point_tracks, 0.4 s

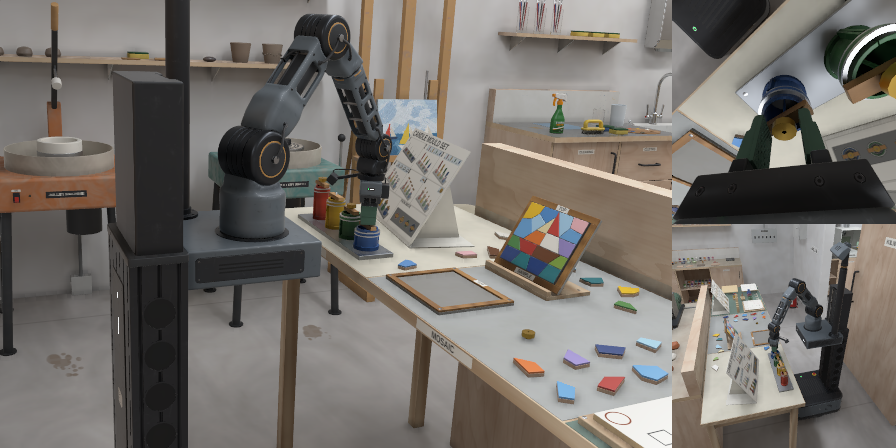R 83 -15 1897, -6 96 26, 2 -26 97, 34. Base. Camera 1426, 5 -96 -27
0: (370.6, 171.4, 1.865)
1: (367.3, 219.7, 1.870)
2: (366.9, 214.4, 1.923)
base: (0.000, 0.000, 0.000)

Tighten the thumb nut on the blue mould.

0: (370.6, 171.4, 1.866)
1: (369.3, 218.0, 1.888)
2: (364.8, 216.0, 1.905)
